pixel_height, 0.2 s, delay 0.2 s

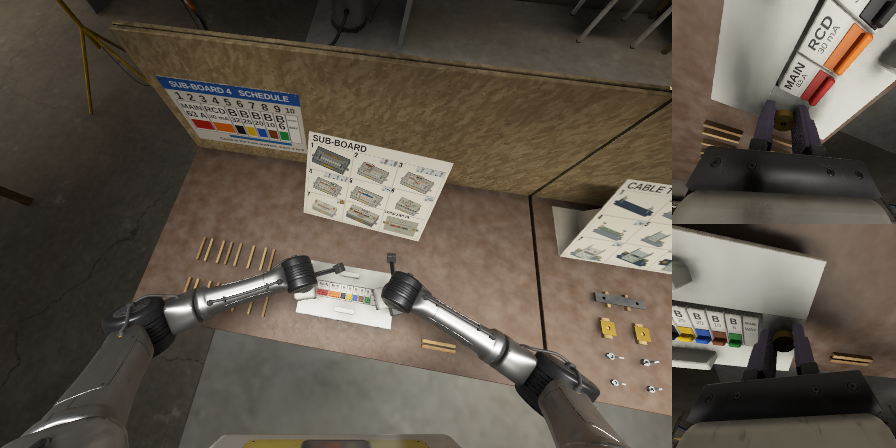R 151 799 75, 0 100 0, 98 0 18, 23. L -83 803 115, 2 100 0, 13 0 -99, 23. Base. Head 0 69. Camera 891, 0 93 36, 100 0 0

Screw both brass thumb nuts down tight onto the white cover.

R386298091499604500492 L305284089501604502492 B500500500
